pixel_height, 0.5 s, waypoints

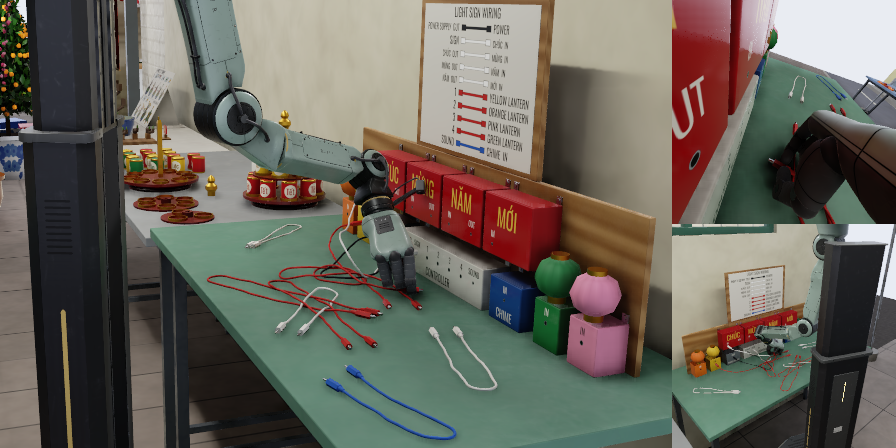R 153 544 1707, 26 97 3, 5 1 -100, 0, tips 21 42 129, 25 66 133, 8 54 76, -14 52 67. Base. Camera 546, 0 23 97, 100 -2 0

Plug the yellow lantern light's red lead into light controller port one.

R408292000499501501516t501489500i499513498m500498510r500498507 B500500500
